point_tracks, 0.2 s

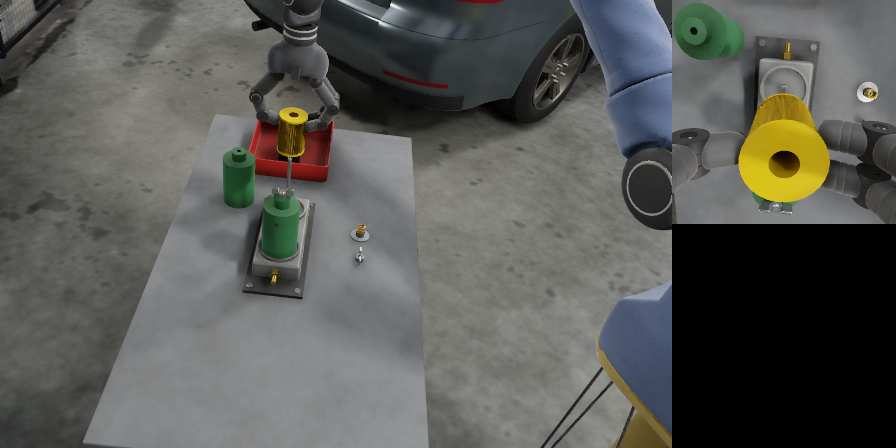R -84 -197 1226, -11 75 65, 99 11 4, 47, tips 0 -36 161, 15 32 160, -15 34 160. Base. Camera 928, 10 -75 -65
0: (296.6, 67.3, 1.148)
1: (275.4, 120.9, 1.224)
2: (309.0, 125.0, 1.227)
3: (0.000, -0.036, 0.161)
4: (0.015, 0.032, 0.160)
5: (-0.015, 0.034, 0.160)
base: (0.000, 0.000, 0.000)

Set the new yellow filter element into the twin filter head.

0: (293.8, 81.4, 1.167)
1: (278.2, 133.9, 1.245)
2: (304.0, 136.5, 1.247)
3: (0.000, -0.028, 0.158)
4: (0.015, 0.026, 0.158)
5: (-0.015, 0.027, 0.158)
